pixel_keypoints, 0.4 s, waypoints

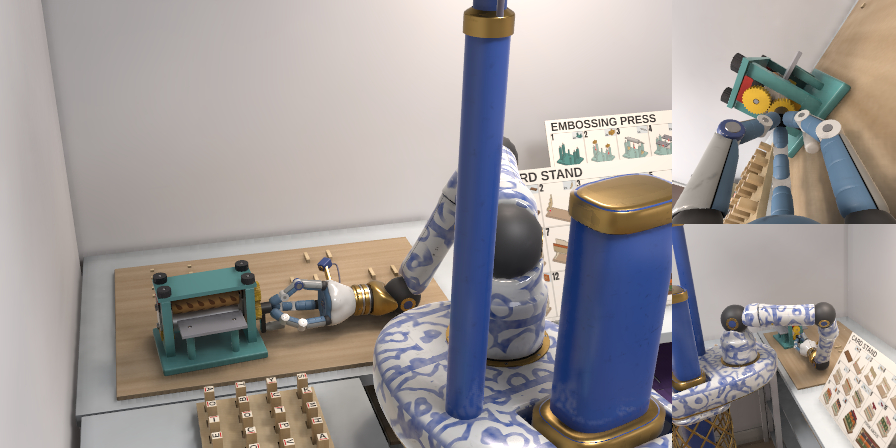R -111 158 1709, -96 7 -29, -5 92 38, 8, tips 0 -14 147, 10 2 147, -12 2 147. Base. Camera 935, -1 -91 -43

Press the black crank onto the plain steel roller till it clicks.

R497614497435619499436633497t500503500i498502500m503500499 B500500501
